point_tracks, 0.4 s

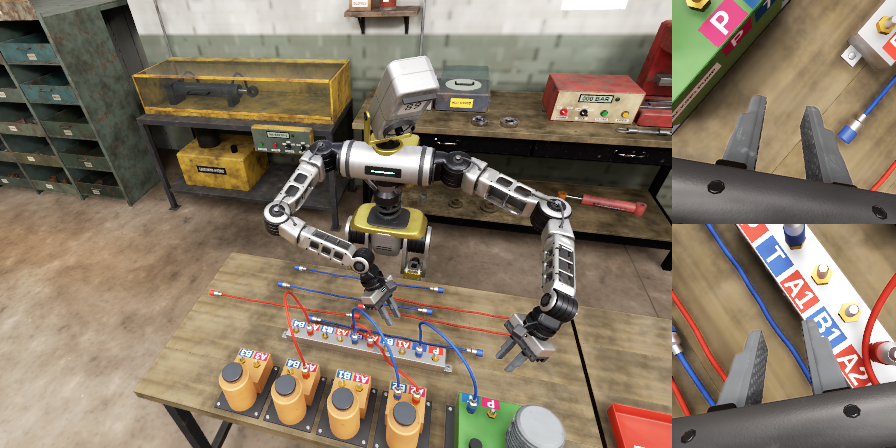R 172 284 1141, 46 85 24, -62 50 -60, 29. L 438 354 972, -37 79 48, -24 -59 77, 29. Base. Camera 1838, -6 -79 -62
0: (374.6, 284.5, 1.111)
1: (395.9, 311.6, 1.155)
2: (387.3, 322.2, 1.126)
10: (533.7, 329.7, 0.914)
11: (499.1, 352.1, 0.991)
12: (510.4, 368.6, 0.953)
base: (0.000, 0.000, 0.000)

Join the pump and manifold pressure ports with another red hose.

0: (373.9, 274.6, 1.126)
1: (381.0, 296.9, 1.210)
2: (374.6, 307.8, 1.178)
10: (526.1, 312.3, 0.968)
11: (512.7, 332.5, 1.061)
12: (520.0, 347.7, 1.023)
